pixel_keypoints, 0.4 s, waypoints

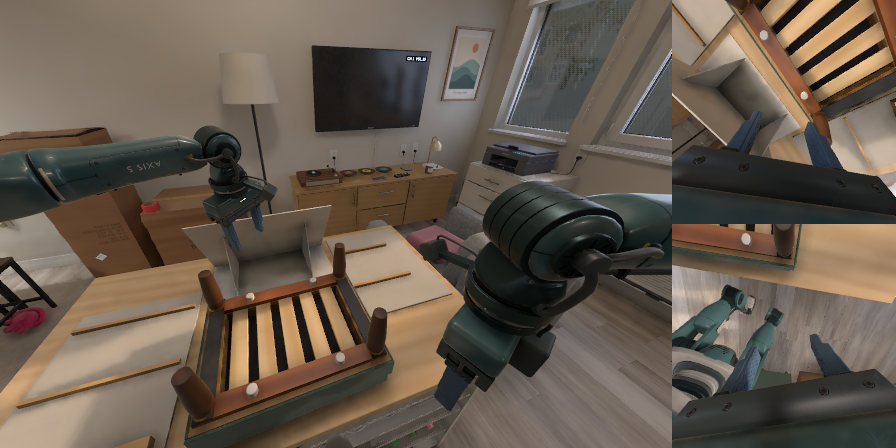R 156 184 278, -1 86 51, 77 -32 56, 70. L -206 25 525, 0 76 65, -50 56 -66, 60. Base. Camera 583, 0 -86 -52

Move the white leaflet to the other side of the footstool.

R659622500637784447614668542 L402443548407517565423483558 B500500500
